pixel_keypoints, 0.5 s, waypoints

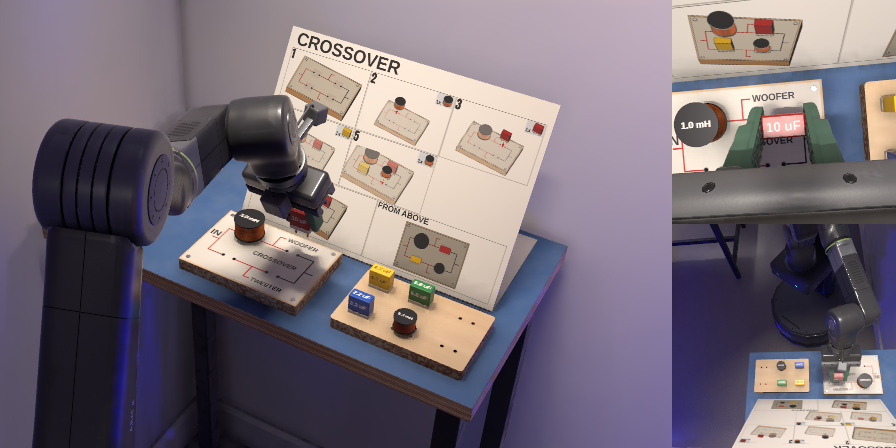R -46 -10 1380, 18 47 86, 87 33 -36, 31. Base. Camera 935, 5 -79 -61

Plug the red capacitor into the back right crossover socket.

R438447523451505518463513526 B500500500
